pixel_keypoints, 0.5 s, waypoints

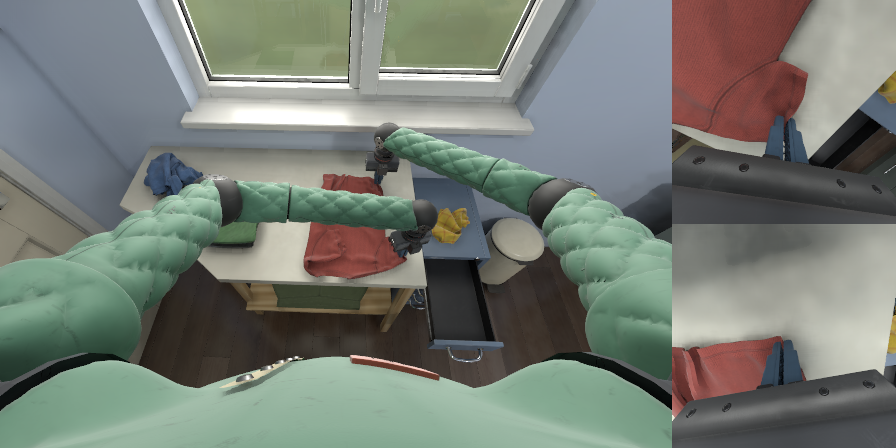R 158 -164 1092, -3 53 85, 100 4 1, 3. L 213 92 930, -3 54 84, 95 -24 19, 4. Base. Head 0 57. Camera 1633, 0 -53 -85

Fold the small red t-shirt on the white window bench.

R543391481538428483541428482 L561501459559531463555533466 B500500500 E500500
